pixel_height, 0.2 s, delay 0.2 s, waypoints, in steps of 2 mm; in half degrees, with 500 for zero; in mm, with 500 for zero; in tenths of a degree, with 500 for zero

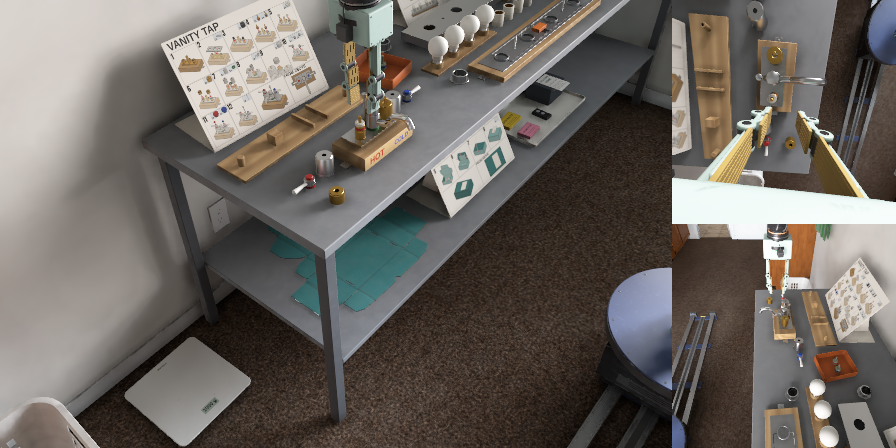R 22 845 1317, 1 100 1, 71 0 -70, 50. Base. Camera 1842, -3 69 72, 100 5 0

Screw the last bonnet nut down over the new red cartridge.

R343121495499493500500 B500500500
